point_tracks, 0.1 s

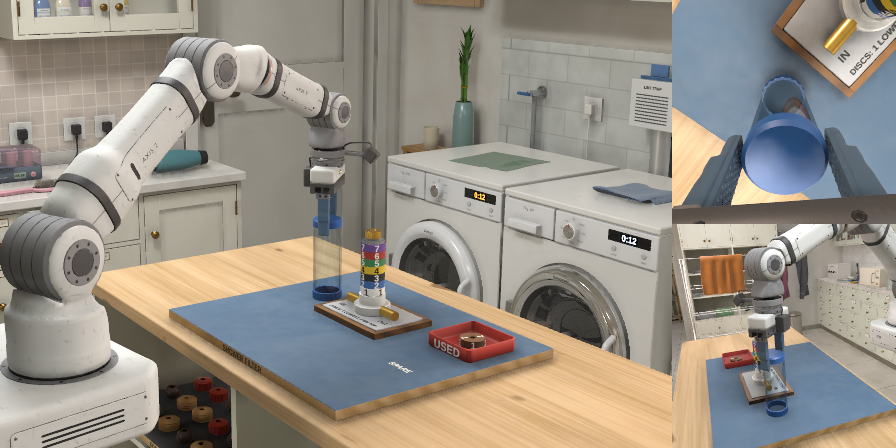R -17 2 2066, -1 97 24, -19 23 -95, 61. Camera 683, 1 -97 -25
0: (327.0, 163.4, 2.037)
1: (330.6, 219.3, 2.104)
2: (322.3, 229.1, 2.027)

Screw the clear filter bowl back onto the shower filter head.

0: (326.9, 163.4, 2.037)
1: (329.8, 220.2, 2.097)
2: (323.1, 228.2, 2.034)
